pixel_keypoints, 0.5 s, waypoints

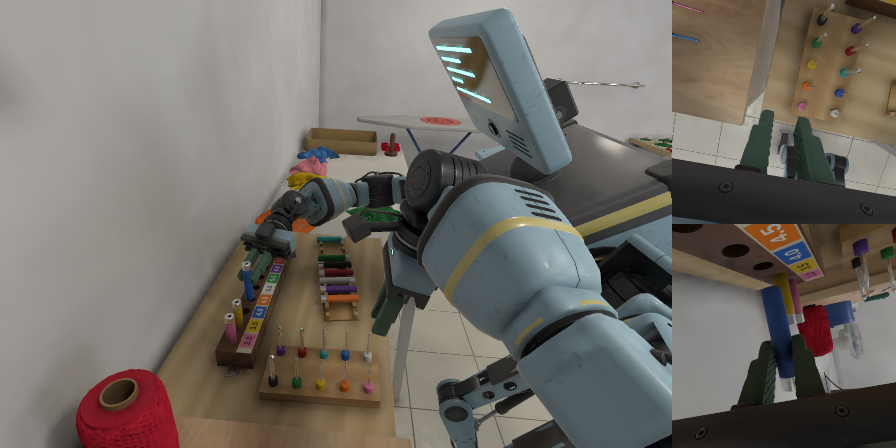R -182 108 759, -32 70 -63, 94 18 -28, 16. L 62 131 504, -30 85 44, 7 -44 89, 21. Base. Camera 567, 4 -89 -45

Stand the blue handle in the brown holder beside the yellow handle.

R433525494404585489412589495 L577534500
